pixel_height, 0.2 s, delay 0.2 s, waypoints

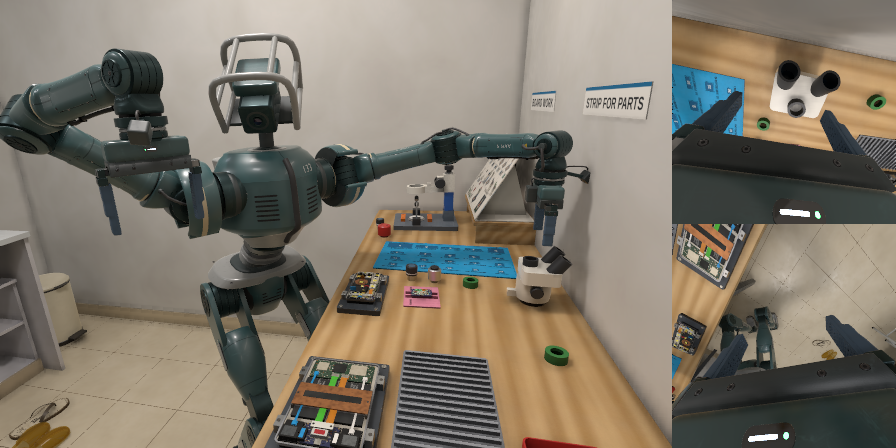R -280 152 578, 0 100 0, -81 0 -59, 110. L 485 313 891, 0 100 1, -30 1 -96, 110. Base. Camera 484, -1 29 96, 100 5 0

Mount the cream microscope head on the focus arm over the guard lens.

R159217332 L542233169500499500500 B499500500
